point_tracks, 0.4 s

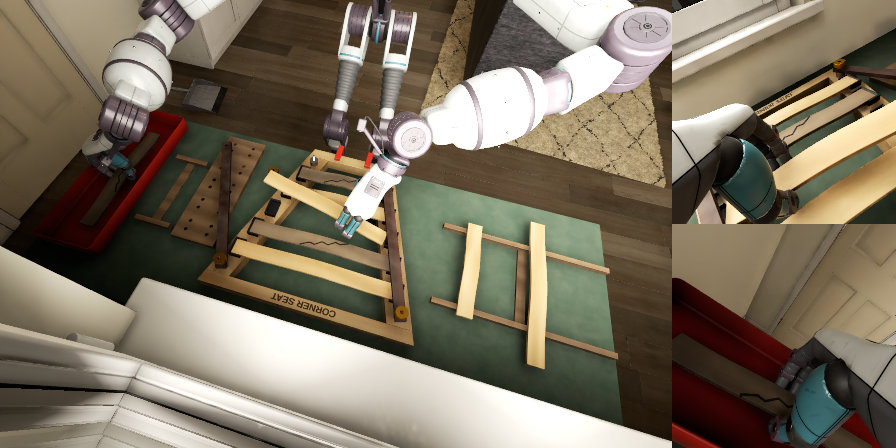R -610 -146 926, -8 47 88, -96 -28 6, 36, tips 21 30 153, 34 86 155, 9 86 154. L 35 -16 822, -22 40 89, 42 -79 45, 32, tips 21 -33 153, 33 -85 154, 10 -85 154. Base. Camera 789, 3 -48 -88
0: (96.1, 142.2, 0.821)
1: (128.8, 174.2, 0.924)
2: (110.8, 168.8, 0.928)
3: (0.021, 0.030, 0.153)
4: (0.034, 0.086, 0.155)
5: (0.009, 0.086, 0.154)
10: (363.0, 193.8, 0.715)
11: (353.2, 208.6, 0.834)
12: (344.8, 224.7, 0.810)
13: (0.021, -0.033, 0.153)
14: (0.033, -0.085, 0.154)
15: (0.010, -0.085, 0.154)
base: (0.000, 0.000, 0.000)

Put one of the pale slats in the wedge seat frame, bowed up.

0: (96.3, 142.4, 0.821)
1: (130.2, 174.7, 0.925)
2: (109.7, 168.5, 0.929)
3: (0.021, 0.026, 0.153)
4: (0.034, 0.091, 0.155)
5: (0.009, 0.091, 0.154)
10: (363.3, 194.1, 0.719)
11: (352.5, 211.8, 0.834)
12: (347.6, 223.8, 0.817)
13: (0.024, -0.058, 0.145)
14: (0.032, -0.072, 0.151)
15: (0.008, -0.072, 0.150)
